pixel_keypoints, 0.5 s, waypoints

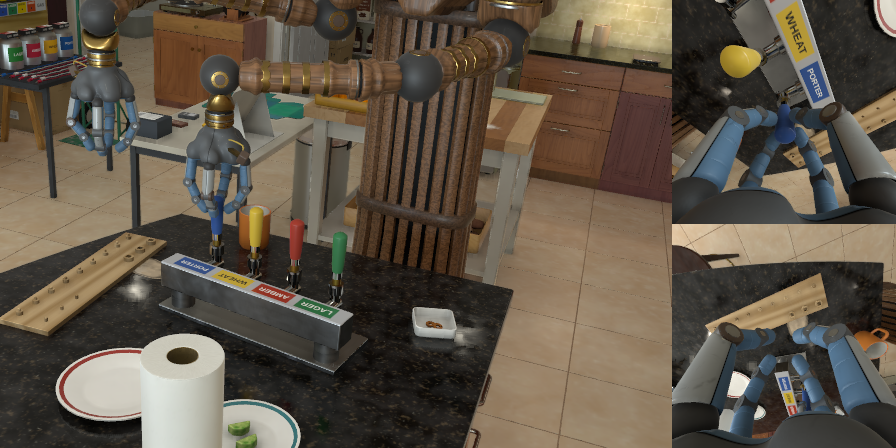R -520 -180 1716, -8 91 40, 99 4 11, 42, tips 0 -31 179, 31 0 179, 1 31 178, -31 0 179. L -254 -40 1638, -8 91 40, -20 38 -91, 27, tips 0 24 179, 22 -5 178, -7 -23 178, -25 4 178. Base. Camera 860, 8 -91 -40

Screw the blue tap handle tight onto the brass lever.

R268302500t500500500i500499500m500500500r500500500 L383372493377461486386443499t500510500i513504500m506488501r490496500 B500500500
